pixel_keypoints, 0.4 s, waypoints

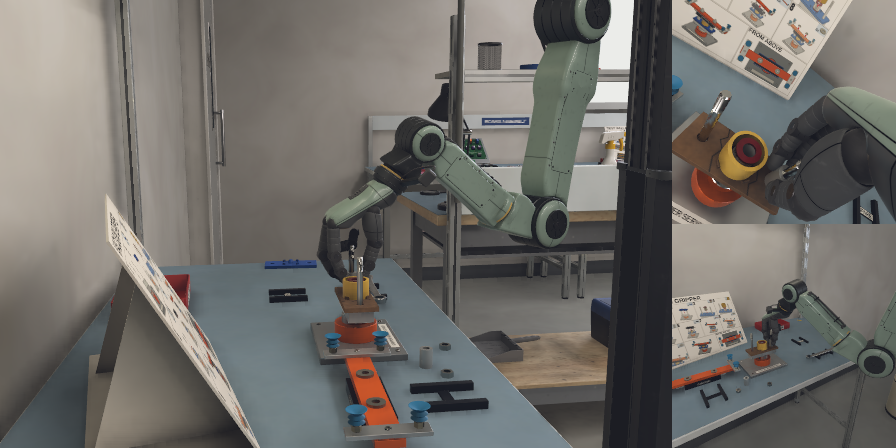R 29 87 1154, 1 99 16, -99 3 -12, 11, tips 20 40 148, 31 68 150, 8 72 150, -13 48 76. Base. Camera 389, -1 -99 -17

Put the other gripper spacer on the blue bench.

R515447496521549495510549496t501506499i499497499m500495498r500501495
